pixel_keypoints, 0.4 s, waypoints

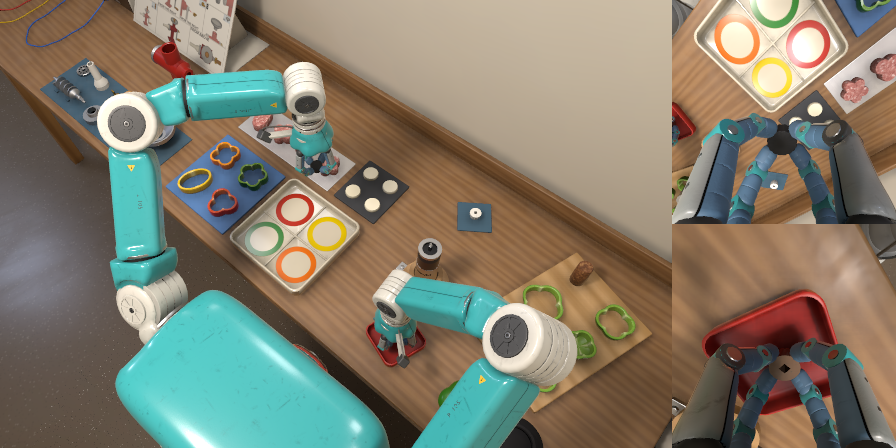R 123 235 1182, 6 51 86, -77 -52 37, 20, tips 0 -15 123, 17 0 123, 0 18 123, -17 0 123. L -41 -122 1141, 6 50 86, -78 -51 35, 20, tips 0 15 123, 17 0 122, 0 -18 123, -16 0 123. Base. Camera 1166, -6 -51 -86

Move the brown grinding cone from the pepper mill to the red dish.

R559633500566674499548656501t500496500i504500500m500504500r496500500 L473352500475405498484413502t500491495i486499493m502516492r513499494 B500500500
